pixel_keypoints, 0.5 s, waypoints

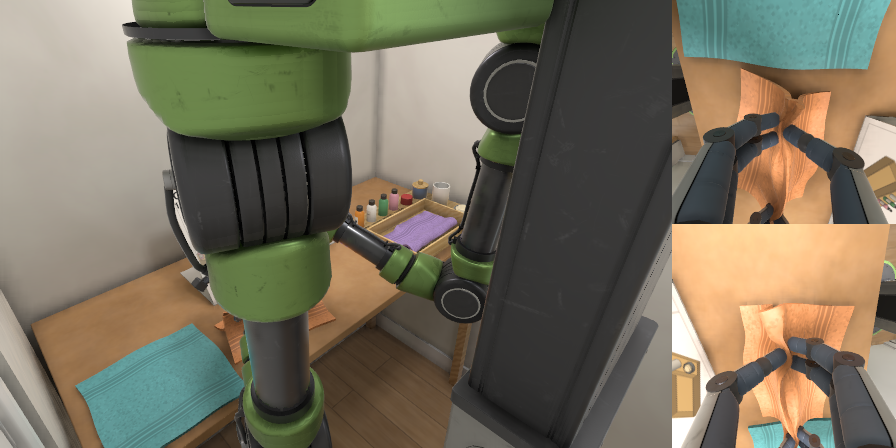R -99 136 979, 2 87 49, 66 35 -67, 0, tips 0 -6 141, 12 12 145, -12 11 145. L -214 190 890, 2 87 49, -66 -35 66, 3, tips 0 7 141, 12 -13 145, -12 -12 145. Base. Camera 677, -2 -87 -50

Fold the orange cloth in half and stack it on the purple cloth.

R454490507456552505459556510t500515492i500486493m500483492 L395526506401592503405598509t500484492i500517493m500516493 B500500500
